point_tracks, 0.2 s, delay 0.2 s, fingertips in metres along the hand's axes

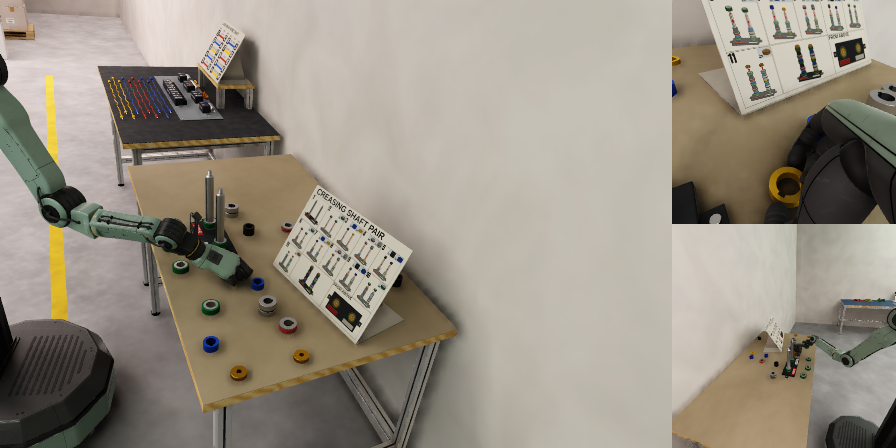R -324 156 1526, 6 50 87, 94 26 -21, 29, tips 22 23 128, 22 89 130, 8 52 90, -13 48 80. Base. Camera 947, 13 -85 -51
0: (222.5, 255.8, 1.422)
1: (225.5, 270.3, 1.531)
2: (239.3, 274.6, 1.520)
3 thumb: (0.022, 0.023, 0.128)
4 index: (0.022, 0.089, 0.130)
5 middle: (0.008, 0.052, 0.090)
6 ring: (-0.013, 0.048, 0.080)
base: (0.000, 0.000, 0.000)

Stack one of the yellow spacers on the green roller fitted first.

0: (222.5, 256.4, 1.424)
1: (226.5, 271.1, 1.532)
2: (238.0, 274.8, 1.523)
3 thumb: (0.023, 0.030, 0.128)
4 index: (0.022, 0.084, 0.130)
6 ring: (-0.013, 0.048, 0.079)
